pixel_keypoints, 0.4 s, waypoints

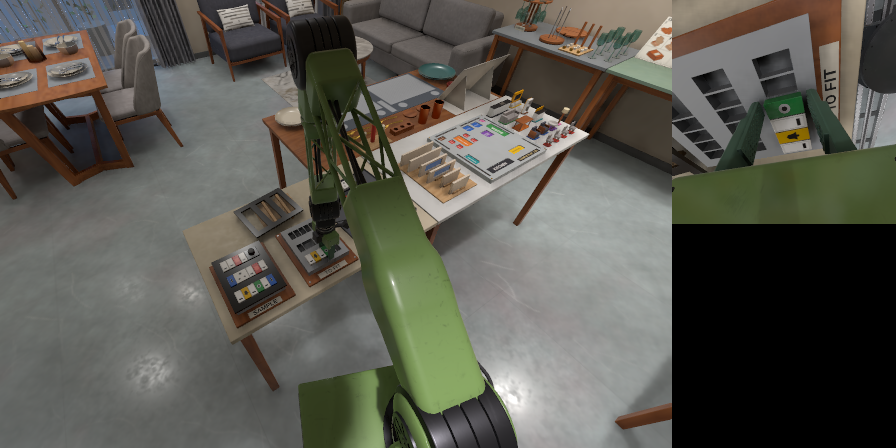R -36 103 1163, 1 66 76, 55 63 -55, 56. Head -11 49. Camera 987, 0 -66 -75

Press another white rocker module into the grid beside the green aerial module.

R491497487485517491498540485 E500500
